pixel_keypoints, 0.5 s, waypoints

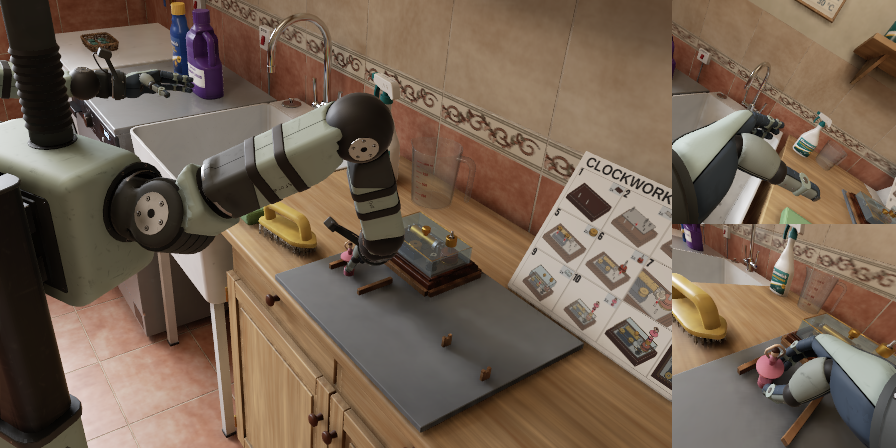R 39 75 1282, -44 56 70, 54 -45 71, 30, tips 12 18 105, 20 60 106, 5 61 106, -9 34 55. L -356 -307 1462, 93 32 -19, -33 47 -82, 81, tips 13 10 103, 18 -89 104, 3 -89 105, -11 -90 102. Base. Camera 761, 3 -86 -51

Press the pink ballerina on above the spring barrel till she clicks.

R542514512506574510521553513t500499500m500500500r500500500 L296274500330306500354286500 B500500500
